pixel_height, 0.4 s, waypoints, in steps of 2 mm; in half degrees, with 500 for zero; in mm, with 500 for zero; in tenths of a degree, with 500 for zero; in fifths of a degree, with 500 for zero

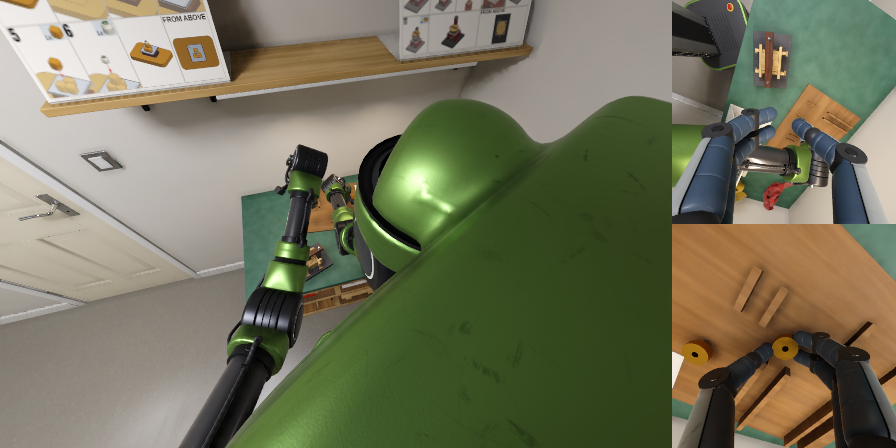R 32 926 689, 0 100 1, -68 1 -74, 20, tips 0 -19 146, 12 19 147, -12 17 147. L -103 600 466, 1 100 -1, -56 1 83, 16, tips 0 17 146, 12 -16 146, -12 -16 147. Base. Head -54 57. Camera 1801, 0 84 54, 100 0 0

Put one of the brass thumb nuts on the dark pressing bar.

R341206441500500500484t500511496i500493498m500495498 L305201601500500500501t500499500i500500500m500500500 B500500500
